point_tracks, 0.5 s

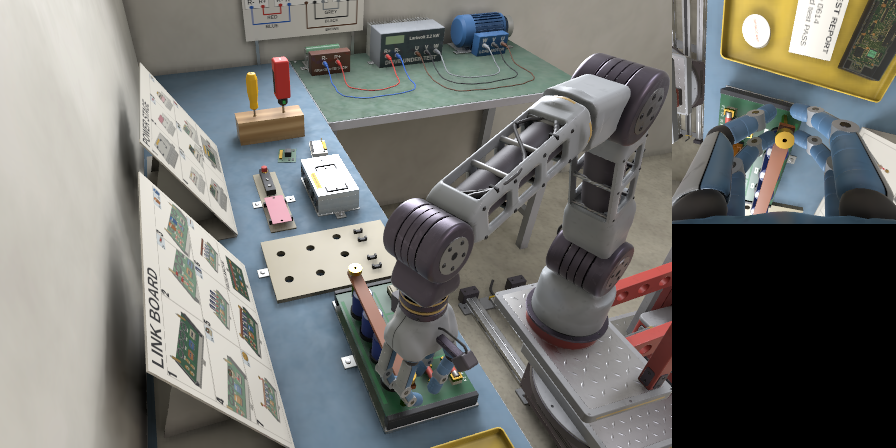R 113 223 713, 4 82 58, -83 35 -43, 14, tips 18 -15 146, 18 15 146, -18 18 148, -18 -17 148. Base. Camera 715, 0 -79 -62
0: (420.3, 321.1, 0.644)
1: (424.6, 375.3, 0.720)
2: (406.2, 387.0, 0.705)
3: (0.018, -0.015, 0.146)
4: (0.018, 0.015, 0.146)
5: (-0.018, 0.018, 0.148)
6: (-0.018, -0.017, 0.148)
base: (0.000, 0.000, 0.000)

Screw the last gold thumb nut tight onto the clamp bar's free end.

0: (412.7, 321.2, 0.644)
1: (413.0, 387.0, 0.706)
2: (391.3, 376.0, 0.720)
3: (0.018, -0.016, 0.147)
4: (0.018, 0.016, 0.147)
5: (-0.018, 0.009, 0.145)
6: (-0.018, -0.008, 0.144)
